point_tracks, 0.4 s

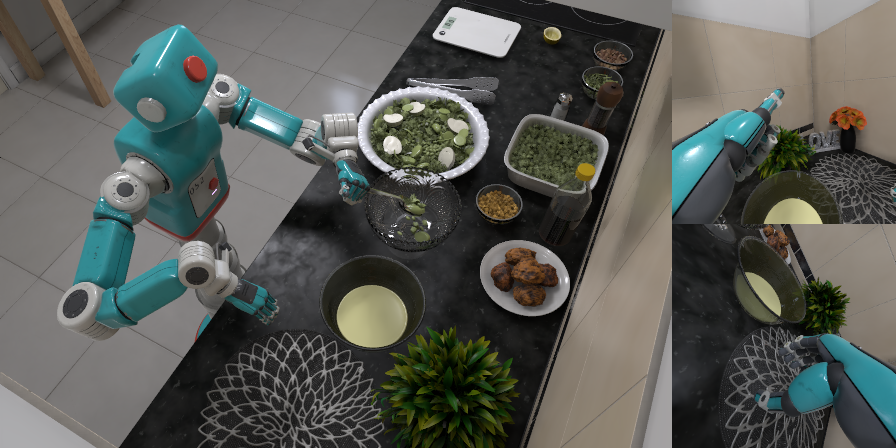R -140 153 1002, 5 57 82, 97 17 -17, 41, tips 10 6 82, 14 56 82, 3 56 82, -8 56 81, -18 58 72. L 8 -22 934, -32 95 -3, -69 -22 69, 0, tips 43 -63 53, 16 -31 37, 3 -30 36, -8 -28 31, -20 -28 31. Camera 1936, -4 -58 -82
0: (246.3, 274.1, 0.904)
1: (242.1, 303.8, 1.007)
2: (273.9, 310.3, 0.997)
3: (0.010, 0.006, 0.082)
4: (0.014, 0.056, 0.082)
5: (0.003, 0.056, 0.082)
6: (-0.008, 0.056, 0.081)
7: (-0.018, 0.058, 0.072)
10: (362.6, 143.3, 0.938)
11: (335.6, 208.8, 0.941)
12: (343.8, 211.2, 0.928)
13: (0.043, -0.063, 0.053)
14: (0.016, -0.031, 0.037)
15: (0.003, -0.030, 0.036)
16: (-0.008, -0.028, 0.031)
17: (-0.020, -0.028, 0.031)

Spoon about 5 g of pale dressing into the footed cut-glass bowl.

0: (246.2, 274.3, 0.904)
1: (242.0, 304.0, 1.007)
2: (274.0, 310.5, 0.997)
3: (0.010, 0.005, 0.082)
4: (0.014, 0.055, 0.083)
10: (392.8, 120.2, 0.939)
11: (363.8, 181.1, 0.911)
12: (374.2, 182.6, 0.900)
13: (0.043, -0.064, 0.052)
14: (0.016, -0.034, 0.036)
15: (0.003, -0.033, 0.034)
16: (-0.008, -0.029, 0.031)
17: (-0.020, -0.030, 0.030)
